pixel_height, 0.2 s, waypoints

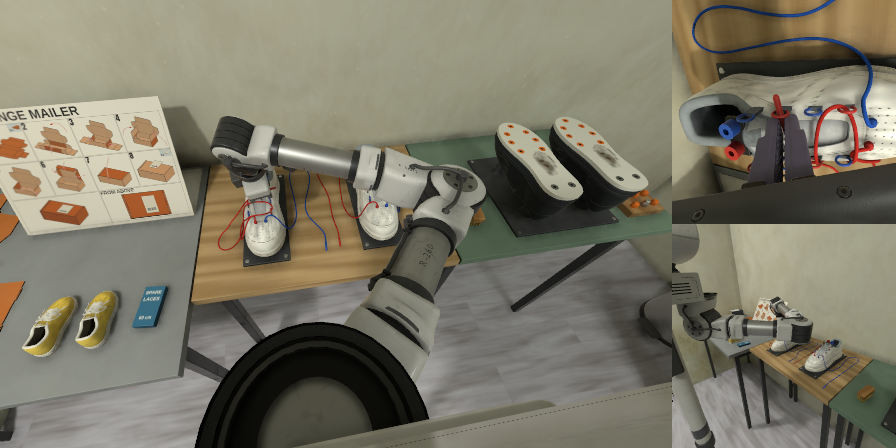R -178 505 477, -4 92 38, 29 38 -88, 4. Base. Head -9 54. Camera 618, 0 80 59, 100 0 0

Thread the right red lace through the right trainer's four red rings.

R262189114500500500515 B500500500
